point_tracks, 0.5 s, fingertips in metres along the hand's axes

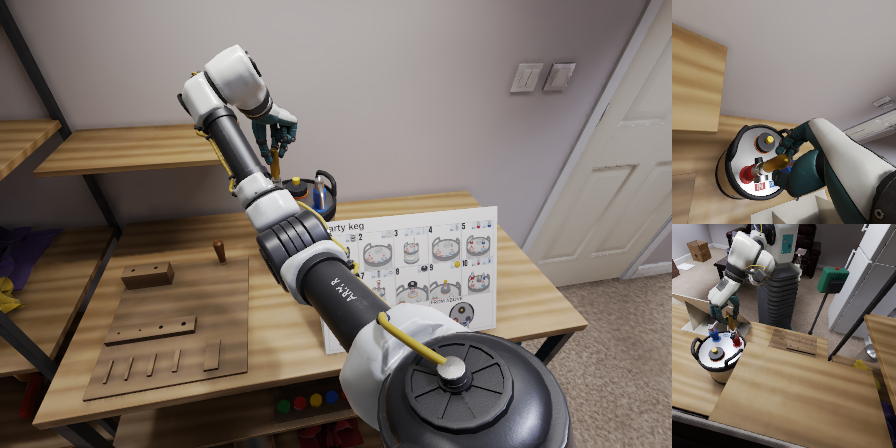R -142 -157 742, -2 78 63, 38 -57 72, 21, tips 14 29 124, 24 65 126, 6 66 125, -10 41 56, -22 42 51. Base. Head -56 38. Camera 699, 2 -78 -63
0: (266.3, 100.0, 0.666)
1: (267.2, 157.7, 0.727)
2: (276.8, 150.0, 0.757)
3 thumb: (0.014, 0.029, 0.124)
4 index: (0.024, 0.065, 0.126)
5 middle: (0.006, 0.066, 0.125)
6 ring: (-0.010, 0.041, 0.056)
7 little: (-0.022, 0.042, 0.051)
base: (0.000, 0.000, 0.000)
head: (-0.979, 0.663)

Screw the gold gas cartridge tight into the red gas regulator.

0: (267.1, 99.9, 0.667)
1: (278.4, 156.8, 0.730)
2: (267.7, 150.5, 0.753)
5 middle: (0.006, 0.065, 0.125)
6 ring: (-0.010, 0.040, 0.062)
7 little: (-0.021, 0.039, 0.058)
